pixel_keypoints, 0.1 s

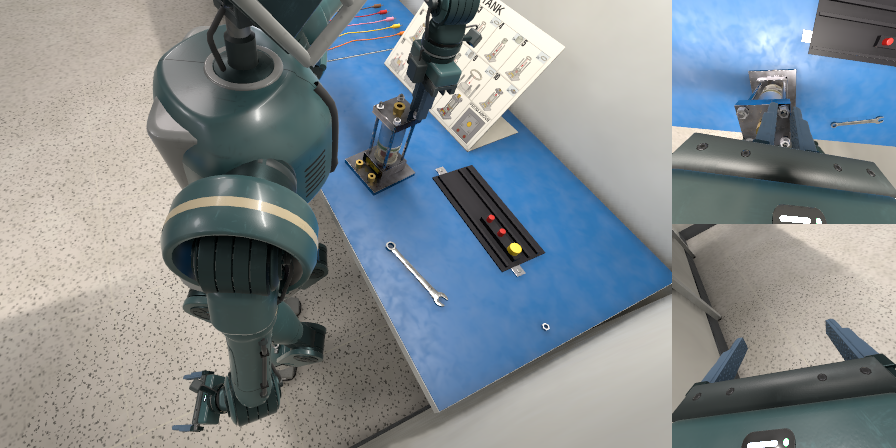R -406 474 955, -86 27 42, 1 -84 55, 110. L 173 -239 743, -8 55 83, 32 81 -50, 19. Base. Camera 1568, 9 -54 -84

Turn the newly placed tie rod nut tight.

L599247500589335505574321495
